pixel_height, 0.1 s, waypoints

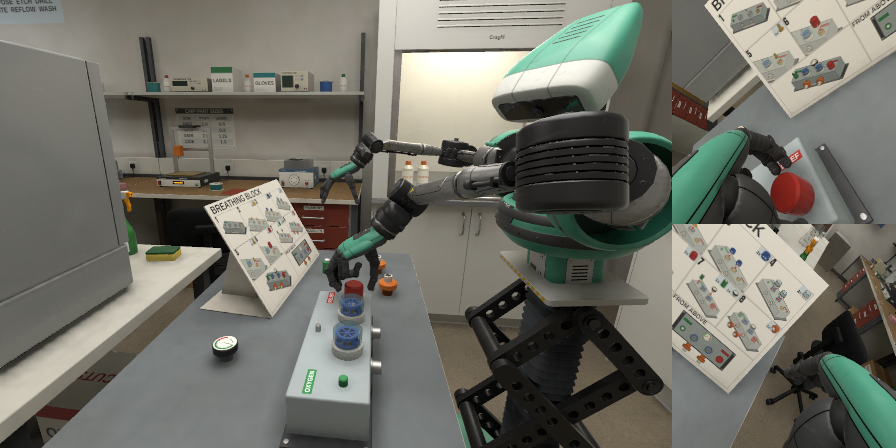R 17 244 1141, 0 100 0, -99 0 11, 96, tips 15 -12 123, 21 106 124, 4 106 125, -13 107 122, -28 104 102. L 43 329 665, 1 100 -3, 100 -1 -9, 55, tips 15 -12 125, 24 -81 126, 6 -82 125, -10 -40 66, -21 -39 60. Base. Camera 438, 0 28 96, 100 -1 0

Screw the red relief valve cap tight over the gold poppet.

R339199194500500500500t500500500 L352283110499388501501t500500500i500500500m500500500r500499499l500500500 B500500500
